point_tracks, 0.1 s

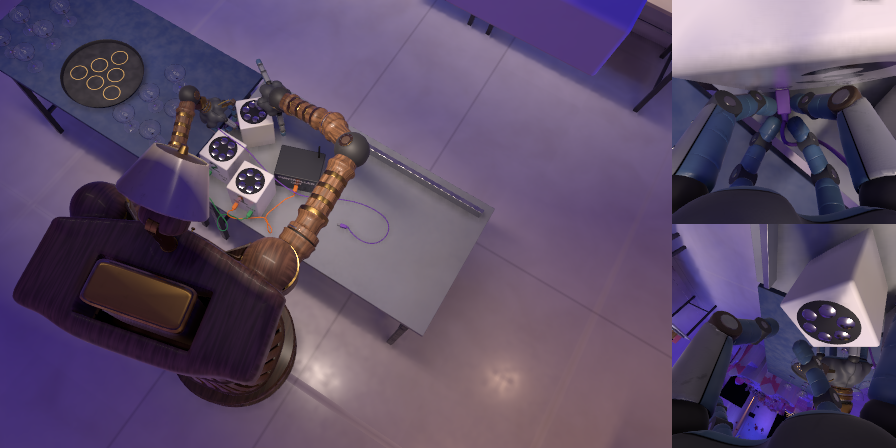R -261 -503 2135, -23 -23 95, -93 35 -14, 27, tips 0 -22 178, 146 0 158, 5 25 180, -146 0 158. L -457 -436 2334, 41 23 88, 73 49 -47, 22, tips 0 23 178, 20 -4 177, 0 -18 176, -18 1 176. Base. Camera 2877, 5 -35 -93
0: (273.5, 97.5, 2.021)
1: (275.4, 95.6, 2.138)
2: (264.3, 99.3, 2.131)
3: (0.000, -0.022, 0.178)
4: (0.146, 0.000, 0.158)
5: (0.005, 0.025, 0.180)
6: (-0.146, 0.000, 0.158)
10: (213.9, 112.1, 2.228)
11: (233.7, 125.4, 2.324)
12: (227.7, 121.6, 2.344)
13: (0.000, 0.023, 0.178)
14: (0.020, -0.004, 0.177)
15: (0.000, -0.018, 0.176)
16: (-0.018, 0.001, 0.176)
base: (0.000, 0.000, 0.000)

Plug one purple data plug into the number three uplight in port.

0: (273.8, 97.1, 2.009)
1: (275.3, 95.5, 2.126)
2: (264.8, 99.1, 2.120)
3: (0.000, -0.021, 0.178)
4: (0.145, 0.000, 0.158)
5: (0.000, 0.022, 0.178)
10: (213.4, 112.3, 2.229)
11: (234.2, 126.3, 2.322)
12: (226.2, 121.2, 2.348)
13: (0.000, 0.028, 0.179)
14: (0.029, 0.001, 0.179)
15: (0.000, -0.027, 0.179)
16: (-0.030, 0.000, 0.180)
